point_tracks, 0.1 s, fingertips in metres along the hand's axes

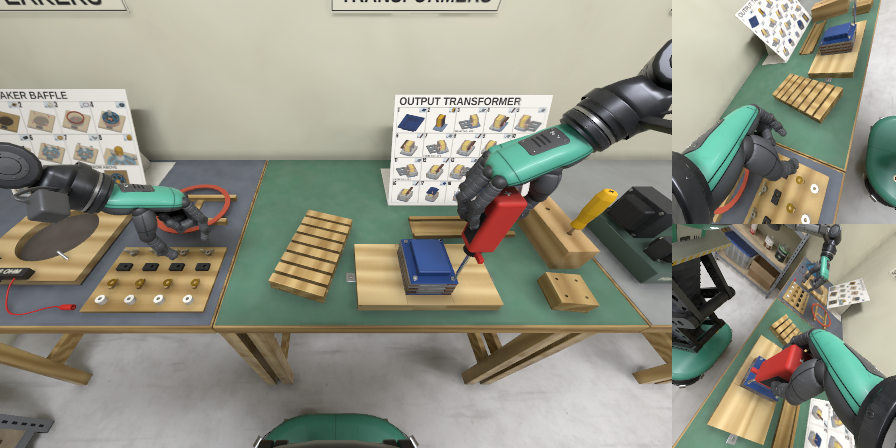R 234 -7 375, 0 69 72, -100 0 0, 36, tips 15 22 124, 21 73 125, 5 73 125, -12 66 122, -28 67 109. L -265 34 447, 12 76 64, -70 52 -49, 26, tips 15 -18 125, 15 -75 126, 6 -43 74, -10 -40 66, -22 -39 60. Base. Head 0 42. Camera 516, 0 -68 -73
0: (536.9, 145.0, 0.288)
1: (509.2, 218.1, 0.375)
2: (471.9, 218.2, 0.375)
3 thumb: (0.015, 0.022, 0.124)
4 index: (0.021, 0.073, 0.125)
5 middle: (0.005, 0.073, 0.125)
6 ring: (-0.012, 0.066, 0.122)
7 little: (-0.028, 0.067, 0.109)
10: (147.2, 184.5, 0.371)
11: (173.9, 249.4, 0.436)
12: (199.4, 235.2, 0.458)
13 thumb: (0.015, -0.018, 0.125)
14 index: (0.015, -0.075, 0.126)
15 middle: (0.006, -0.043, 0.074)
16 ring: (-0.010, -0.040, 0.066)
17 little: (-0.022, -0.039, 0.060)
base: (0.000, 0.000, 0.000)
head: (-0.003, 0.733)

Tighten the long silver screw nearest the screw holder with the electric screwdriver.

0: (534.8, 147.7, 0.293)
1: (503.2, 219.6, 0.379)
2: (476.0, 219.7, 0.379)
3 thumb: (0.020, 0.054, 0.114)
4 index: (0.020, 0.052, 0.120)
5 middle: (0.005, 0.061, 0.122)
10: (147.7, 184.2, 0.371)
11: (174.3, 249.2, 0.436)
12: (199.7, 235.0, 0.459)
17 little: (-0.021, -0.039, 0.060)
